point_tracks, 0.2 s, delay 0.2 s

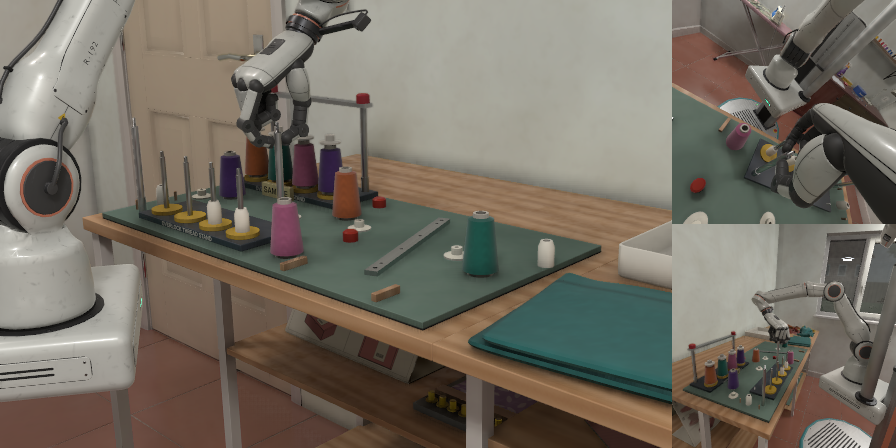R -100 -129 1523, 3 96 29, -80 20 -56, 4, tips 25 48 155, 26 84 156, 9 64 89, -15 61 79, -31 60 72. Base. Camera 466, -3 -96 -28
0: (271.5, 75.1, 1.488)
1: (281.4, 145.4, 1.530)
2: (269.5, 147.6, 1.517)
3: (0.025, 0.048, 0.155)
4: (0.026, 0.084, 0.156)
5: (0.009, 0.064, 0.089)
6: (-0.015, 0.061, 0.079)
7: (-0.031, 0.060, 0.072)
base: (0.000, 0.000, 0.000)

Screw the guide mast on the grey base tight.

0: (270.5, 74.9, 1.486)
1: (275.4, 145.2, 1.532)
2: (273.4, 148.2, 1.508)
4: (0.025, 0.085, 0.156)
5: (0.009, 0.063, 0.098)
6: (-0.013, 0.058, 0.087)
7: (-0.031, 0.057, 0.079)
